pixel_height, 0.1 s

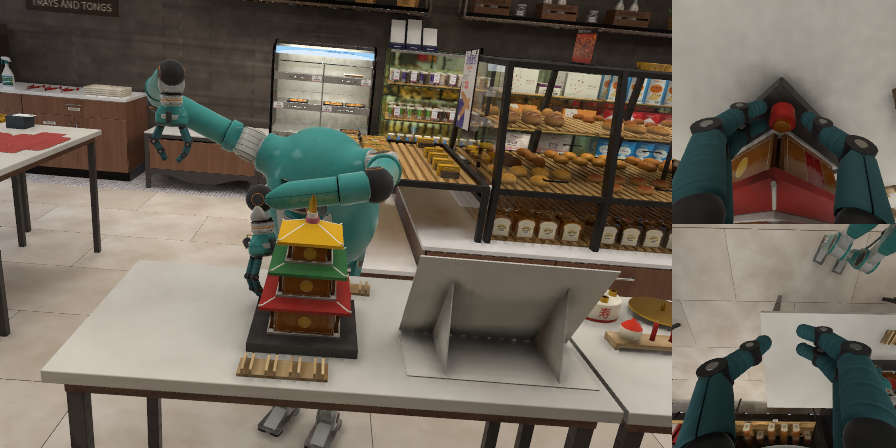R -447 365 1575, 0 100 0, 100 0 7, 27, tips 0 -23 145, 12 22 147, -12 21 147. L -123 630 1298, 16 97 -20, 72 2 69, 37, tips 0 27 145, 12 -26 146, -12 -26 147. Base. Camera 678, 3 32 95, 100 -8 0

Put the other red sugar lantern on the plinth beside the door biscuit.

R171155313500500500501t500500500i500500500m500500500 L266286049500500500501t500500500i500500500m500500500 B500500500
